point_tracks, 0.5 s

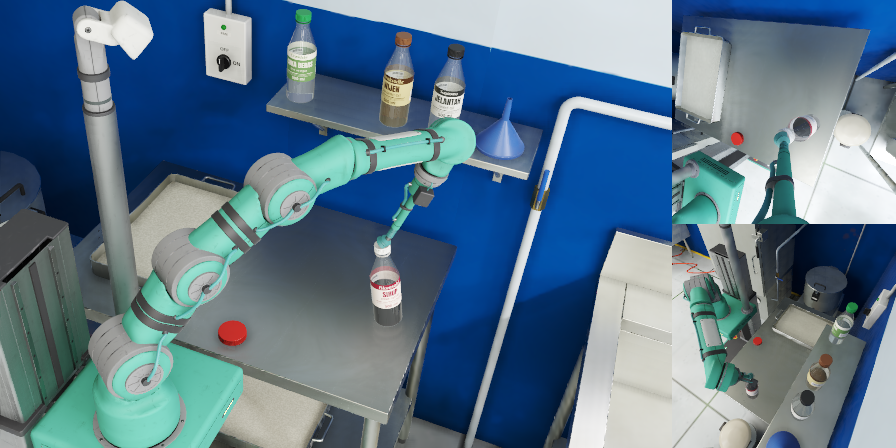R 107 44 1735, -38 68 63, 92 24 30, 40. Camera 1365, 6 -77 -64
0: (407.4, 205.4, 1.659)
1: (371.1, 239.9, 1.726)
2: (395.7, 246.3, 1.744)

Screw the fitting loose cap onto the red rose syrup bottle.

0: (406.9, 205.5, 1.657)
1: (369.8, 239.3, 1.724)
2: (394.2, 246.0, 1.742)
